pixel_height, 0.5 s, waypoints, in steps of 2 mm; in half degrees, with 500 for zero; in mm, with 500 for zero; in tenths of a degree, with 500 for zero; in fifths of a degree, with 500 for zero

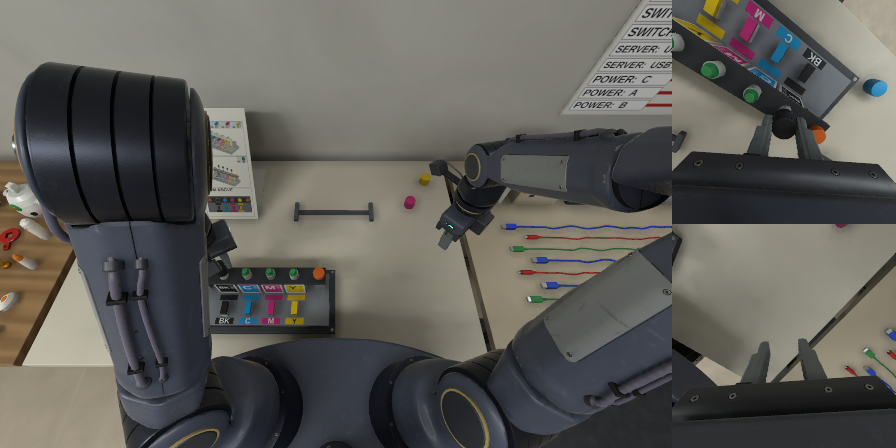R 245 573 334, 0 100 0, 73 0 69, 35. L -257 621 288, 0 100 0, -87 0 -49, 28. Base. Head 0 57. Camera 1545, 0 84 54, 100 0 0

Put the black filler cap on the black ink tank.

R450236486 L219267458500501500472 B500500500
